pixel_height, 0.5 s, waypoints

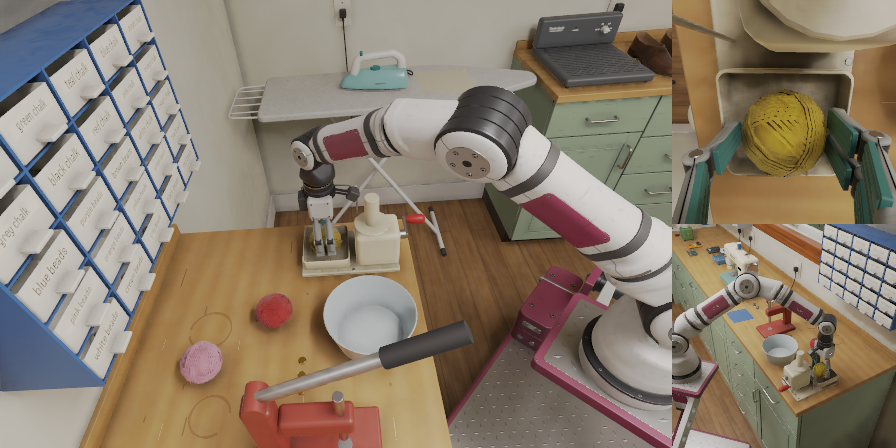R -73 663 668, 1 100 1, 2 1 -100, 77. Camera 724, -5 68 73, 100 7 0

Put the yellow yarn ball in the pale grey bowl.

R325236061500501500483
